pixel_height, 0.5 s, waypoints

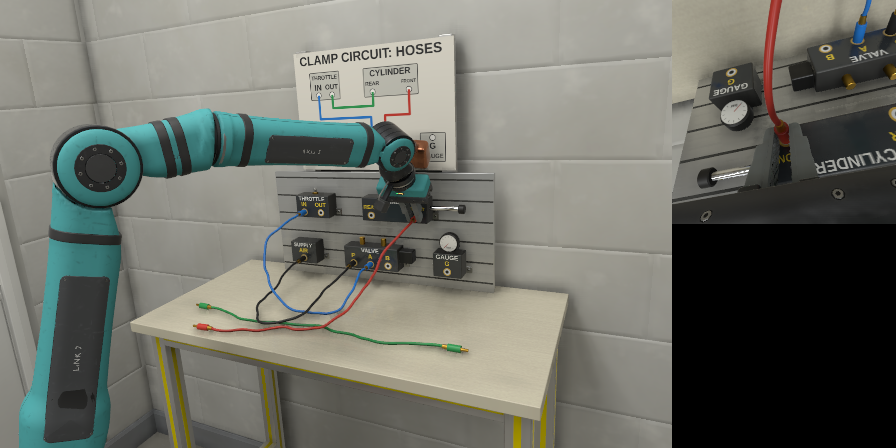R 161 301 1185, 28 80 53, -88 -1 47, 12. Camera 500, -2 25 97, 100 7 0

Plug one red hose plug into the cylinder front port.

R414215198503500498488
